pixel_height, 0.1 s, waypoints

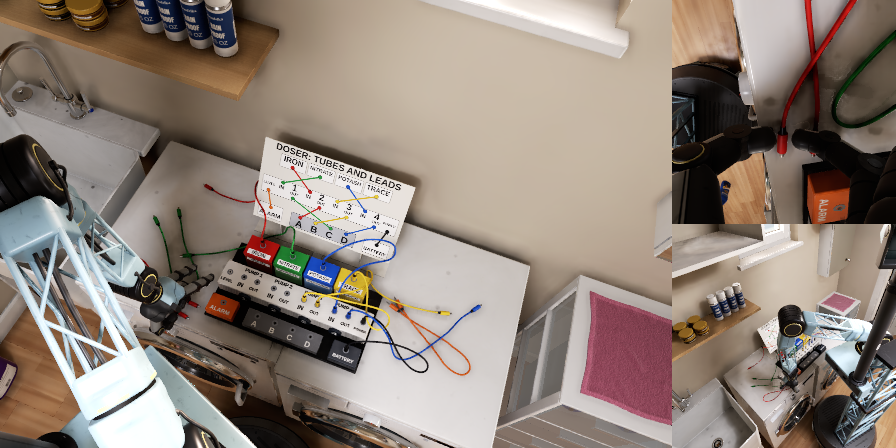R -371 1388 465, 14 99 7, 47 -13 88, 15, tips 0 -21 158, 30 124 157, 0 18 160, -30 123 159. Base. Camera 1401, 4 88 48, 100 -5 0

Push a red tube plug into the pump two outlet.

R179312007500500500499t500501501i500500500m500500499r500503497 B500500500
